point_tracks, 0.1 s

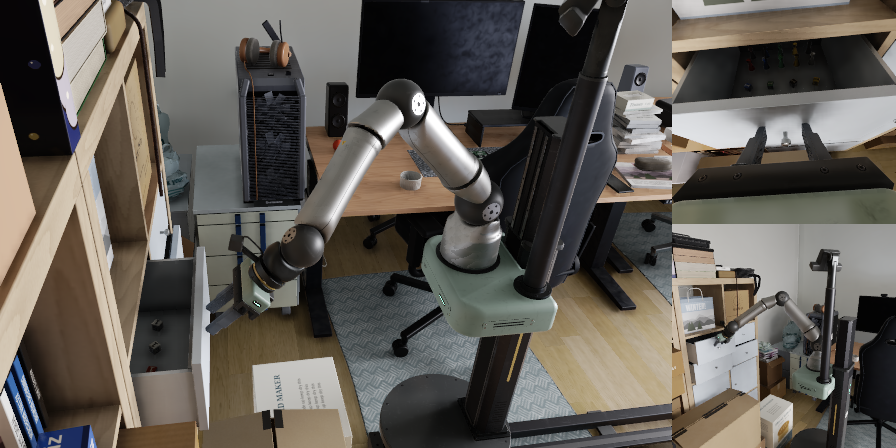R -229 174 1095, -76 60 24, -17 -54 82, 50. Base. Camera 1770, 4 -84 -54
0: (259.4, 278.7, 1.067)
1: (212.7, 328.7, 1.067)
2: (212.8, 303.8, 1.124)
base: (0.000, 0.000, 0.000)

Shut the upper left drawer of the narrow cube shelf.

0: (235.1, 280.3, 1.060)
1: (187.9, 330.5, 1.060)
2: (189.3, 305.3, 1.117)
